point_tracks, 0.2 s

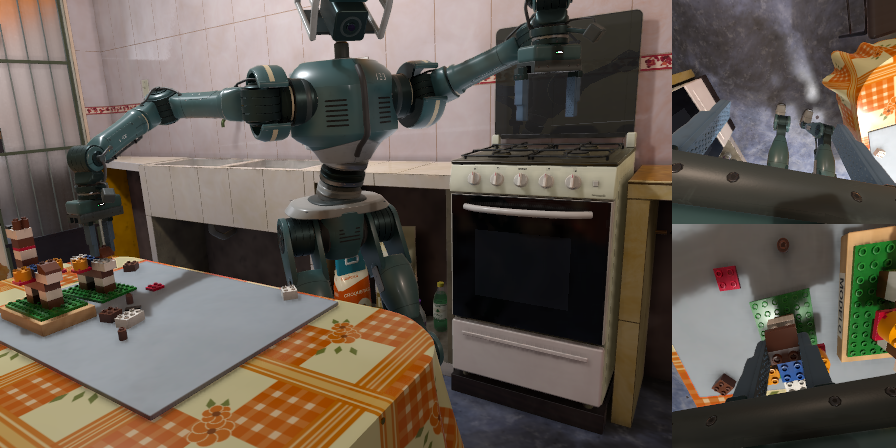R -543 58 1155, 7 97 22, -49 23 -84, 30. L 403 -213 948, 6 97 23, -93 14 -35, 110. Base. Camera 411, -6 -97 -23
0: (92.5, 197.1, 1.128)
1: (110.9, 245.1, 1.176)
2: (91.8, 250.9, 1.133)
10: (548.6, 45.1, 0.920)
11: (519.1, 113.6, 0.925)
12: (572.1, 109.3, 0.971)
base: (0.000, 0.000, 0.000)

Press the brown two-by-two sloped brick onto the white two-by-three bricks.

0: (92.7, 196.9, 1.127)
1: (105.5, 246.6, 1.163)
2: (97.9, 248.9, 1.146)
10: (548.7, 45.2, 0.920)
11: (519.2, 113.7, 0.925)
12: (572.2, 109.4, 0.971)
